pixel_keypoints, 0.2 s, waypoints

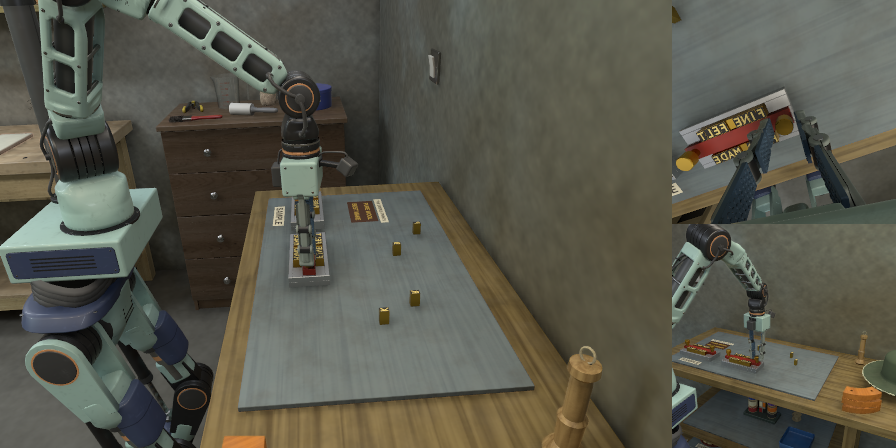R -52 46 901, 3 90 44, -5 44 -90, 31. Base. Camera 517, -3 -90 -44

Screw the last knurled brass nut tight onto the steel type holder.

R467446499466528498476546502 B500500500
